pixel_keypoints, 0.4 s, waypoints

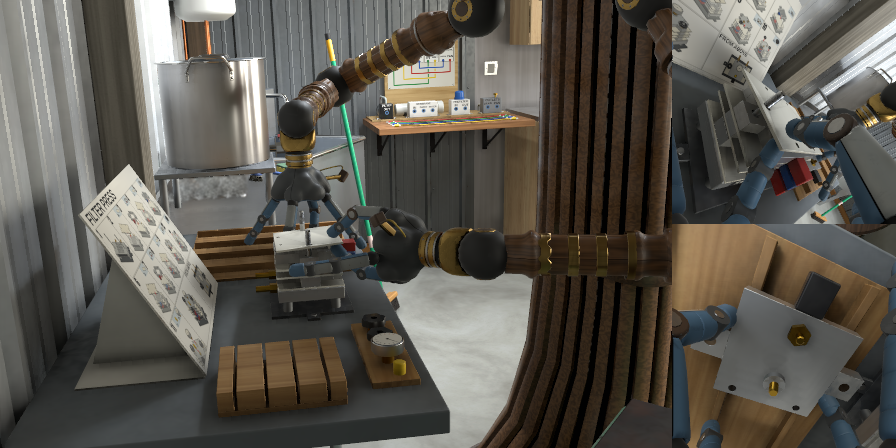R -72 46 1589, 5 97 26, -27 26 -93, 124, tips 0 -74 179, 133 0 168, 0 70 179, -132 0 169. L 3 31 1269, -82 -5 58, -15 -94 -30, 10, tips 0 16 179, 134 0 167, -1 -13 177, -138 0 164. Base. Camera 484, -4 -97 -25

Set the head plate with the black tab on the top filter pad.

R463441497476507493457530502t500525496i496500503m500462491r505500503 L558533500498510499502541501t500500500i512500491m501491504r492500493 B501500500
